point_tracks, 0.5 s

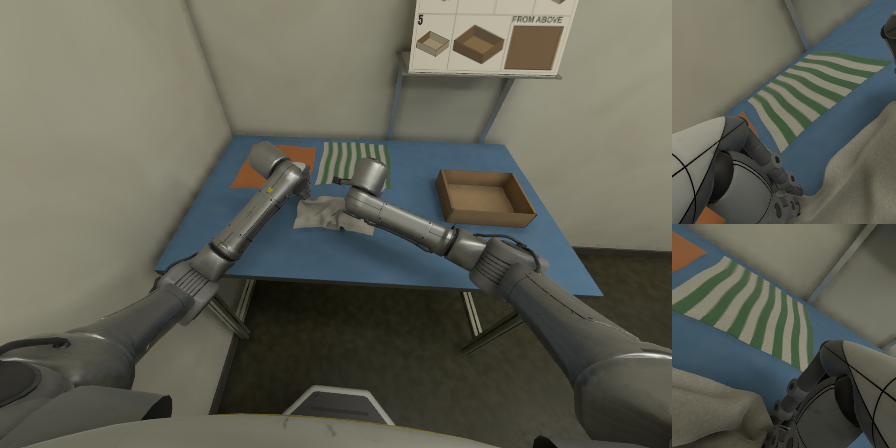R 105 -73 822, 1 62 79, 34 -74 58, 1, tips 15 30 133, 23 46 133, 6 49 134, -11 51 131. L -102 -99 814, 8 64 76, -24 76 -61, 0, tips 17 -40 133, 26 -52 135, 5 -49 135, -11 -51 132. Base. Head 5 50. Camera 1415, 0 -64 -77
0: (370.4, 173.0, 0.728)
1: (365.7, 203.2, 0.816)
2: (367.4, 199.0, 0.828)
3: (0.015, 0.030, 0.133)
4: (0.023, 0.046, 0.133)
5: (0.006, 0.049, 0.134)
6: (-0.011, 0.051, 0.131)
10: (296.6, 162.6, 0.722)
11: (303.0, 194.9, 0.808)
12: (305.0, 190.7, 0.820)
13: (0.017, -0.040, 0.133)
14: (0.026, -0.052, 0.135)
15: (0.005, -0.049, 0.135)
16: (-0.011, -0.051, 0.132)
base: (0.000, 0.000, 0.000)
head: (0.086, 0.871)

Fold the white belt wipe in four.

0: (378.3, 162.4, 0.680)
1: (373.0, 195.3, 0.770)
2: (373.7, 190.8, 0.781)
3: (0.019, 0.066, 0.118)
4: (0.018, 0.030, 0.124)
5: (0.005, 0.039, 0.128)
6: (-0.011, 0.051, 0.132)
10: (297.6, 154.4, 0.678)
11: (303.4, 188.3, 0.768)
12: (304.9, 183.7, 0.779)
13: (0.021, -0.075, 0.115)
14: (0.018, -0.030, 0.123)
15: (0.005, -0.039, 0.129)
16: (-0.011, -0.052, 0.132)
